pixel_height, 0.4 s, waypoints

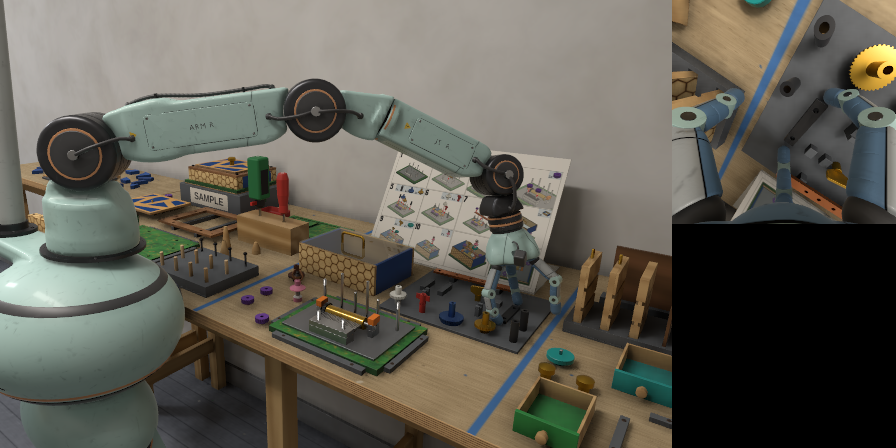R 352 436 875, 24 95 -19, -75 31 58, 99, tips 0 -57 147, 50 29 147, -50 28 147. Base. Camera 466, 0 30 95, 100 -1 0

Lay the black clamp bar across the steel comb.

R522307028500500500478t500512500i490494500m510495500 B500500500
